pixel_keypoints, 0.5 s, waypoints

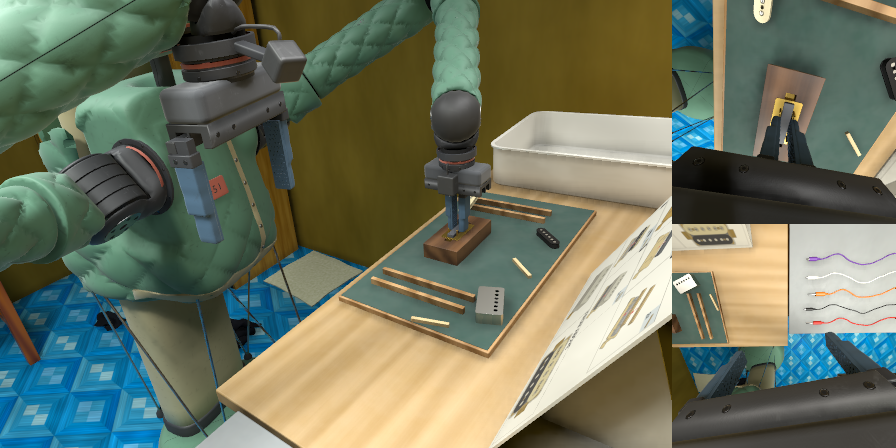R -84 -23 489, 13 89 45, -46 45 -76, 110. L 233 -1 958, 13 89 44, 76 20 -62, 12. Camera 515, -13 -89 -45

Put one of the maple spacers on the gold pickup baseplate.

R385278500449426500370510500 L619406497632498492609490502
